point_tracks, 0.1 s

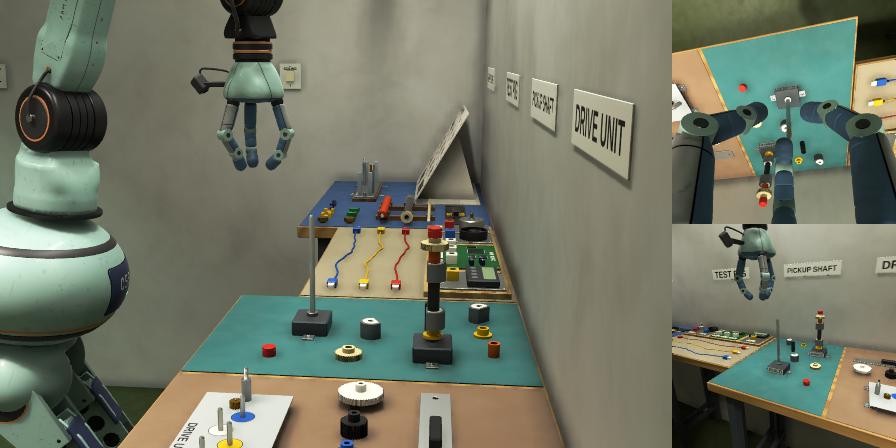R -125 -99 1253, 0 98 20, 73 -13 67, 35, tips 0 -26 147, 22 13 147, -22 13 147. Base. Camera 1230, 0 -98 -20
0: (252.3, 80.0, 1.229)
1: (239.3, 160.4, 1.234)
2: (267.9, 157.5, 1.271)
3: (0.000, -0.026, 0.147)
4: (0.022, 0.013, 0.147)
5: (-0.022, 0.013, 0.147)
base: (0.000, 0.000, 0.000)

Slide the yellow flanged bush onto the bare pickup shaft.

0: (252.4, 80.1, 1.229)
1: (239.3, 160.6, 1.234)
2: (268.1, 157.6, 1.271)
5: (-0.023, 0.013, 0.147)
base: (0.008, -0.004, 0.000)
